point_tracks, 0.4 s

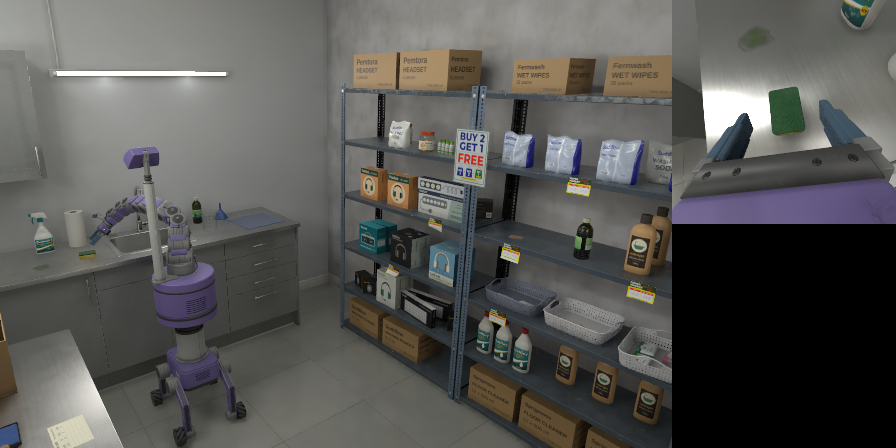R -1533 104 3016, -64 76 -11, -46 -27 85, 94. Base. Camera 2003, 0 -96 -30
0: (104.6, 225.0, 3.029)
1: (91.7, 242.2, 2.968)
2: (91.2, 236.9, 3.064)
base: (0.000, 0.000, 0.000)

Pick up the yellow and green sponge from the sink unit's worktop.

0: (101.3, 233.0, 3.030)
1: (88.2, 250.3, 2.969)
2: (87.8, 244.7, 3.066)
